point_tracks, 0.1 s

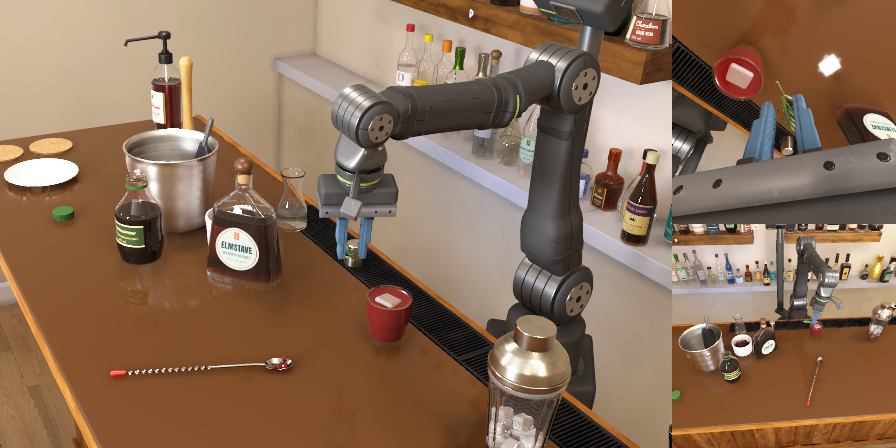R 24 38 1242, -6 82 56, -99 2 -14, 21. Camera 747, 4 -90 -44
0: (357.3, 180.4, 1.174)
1: (364.2, 247.8, 1.245)
2: (337.6, 248.4, 1.239)

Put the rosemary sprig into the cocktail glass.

0: (371.9, 173.5, 1.175)
1: (377.7, 243.3, 1.241)
2: (352.8, 245.7, 1.231)
